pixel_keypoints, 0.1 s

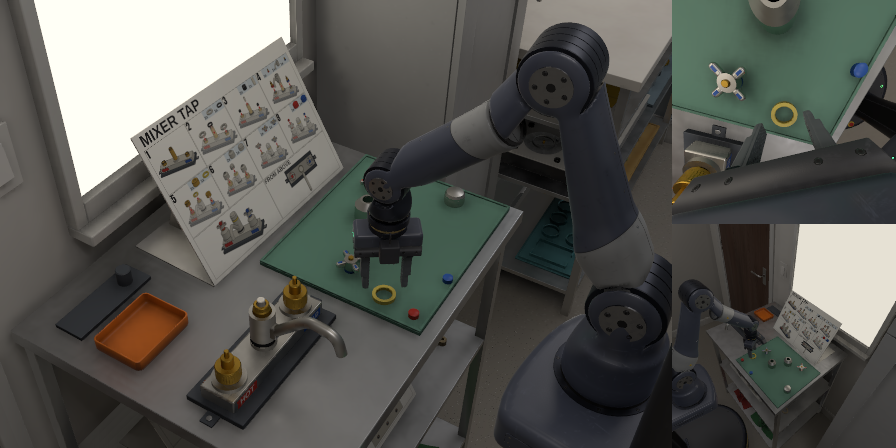R 84 95 1444, -1 76 65, 100 -3 4, 56. Base. Camera 1917, 1 -76 -65

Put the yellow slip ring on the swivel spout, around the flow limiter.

R552504502527584501569582502 B500500500
